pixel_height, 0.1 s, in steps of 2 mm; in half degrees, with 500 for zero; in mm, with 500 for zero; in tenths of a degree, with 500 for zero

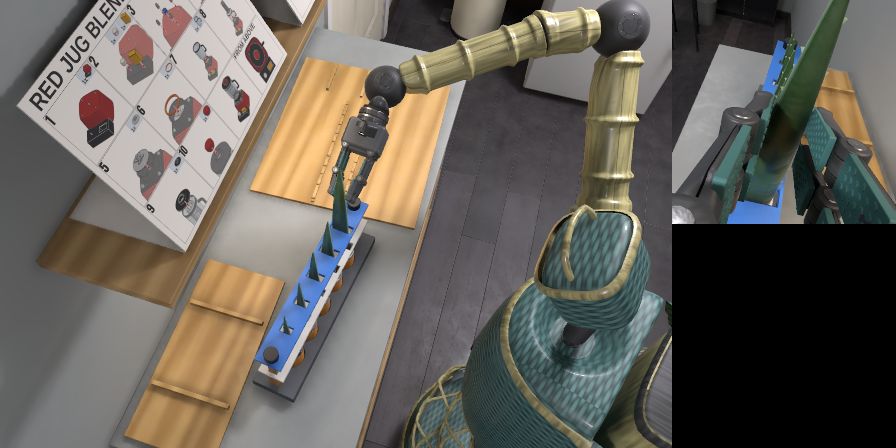R 12 1066 726, -37 45 -81, -90 2 43, 26. Base. Camera 2223, 0 86 52, 100 0 0

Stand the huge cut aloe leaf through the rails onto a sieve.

R342196566500500500499 B500500500
